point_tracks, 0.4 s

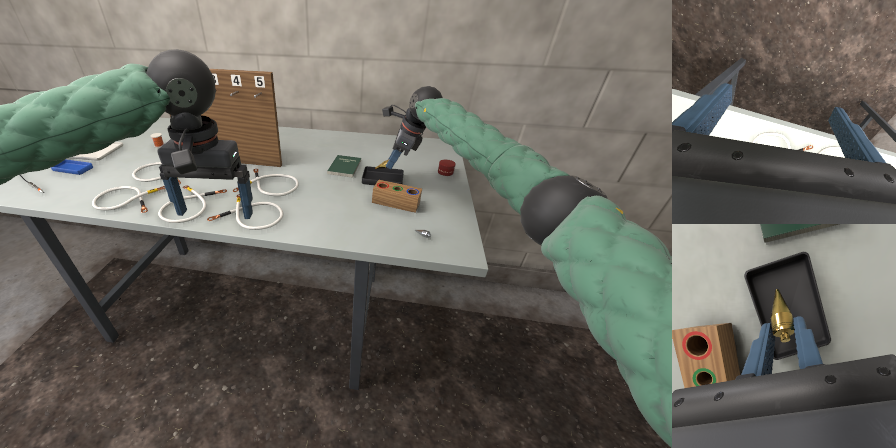R 173 -195 1058, -33 62 71, 29 -65 70, 23. L -215 -26 595, 0 80 60, -100 -5 6, 110. Camera 555, 0 -80 -60
0: (409.1, 129.4, 0.972)
1: (389.0, 164.4, 1.042)
2: (391.4, 157.2, 1.073)
10: (196.4, 143.7, 0.524)
11: (177.3, 206.2, 0.600)
12: (249.2, 209.7, 0.591)

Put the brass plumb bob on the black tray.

0: (415.8, 140.6, 0.999)
1: (389.3, 167.1, 1.076)
2: (391.2, 164.4, 1.090)
10: (196.2, 143.7, 0.523)
11: (177.2, 206.2, 0.599)
12: (249.1, 209.7, 0.591)
